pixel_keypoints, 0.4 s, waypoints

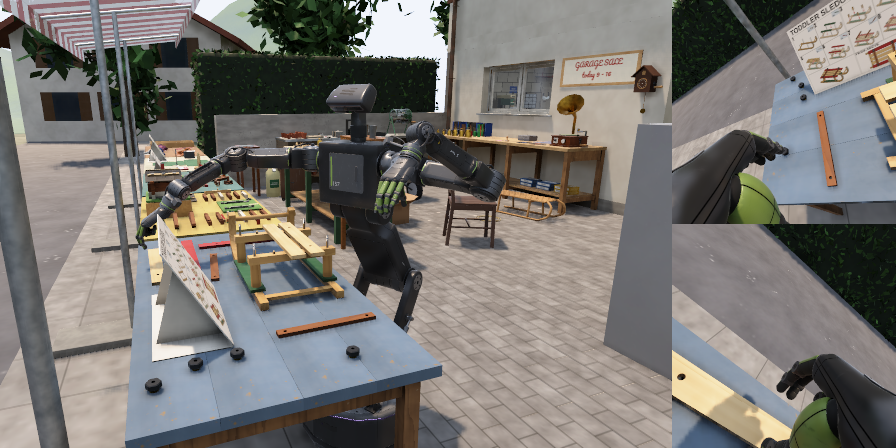R -675 75 1716, 0 97 25, -92 10 -39, 51, tips 15 14 125, 24 80 126, 6 80 126, -10 40 66, -21 39 59. L 157 -50 1302, 0 97 26, 69 -19 70, 96, tips 15 12 123, 21 -106 124, 4 -106 125, -13 -107 122, -28 -104 102. Base. Camera 592, 0 -97 -25

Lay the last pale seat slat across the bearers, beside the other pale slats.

R317493504331537505308541502t501499500i500501500m500501500r500500500l500500499 L556409500566467500541477500 B500500500
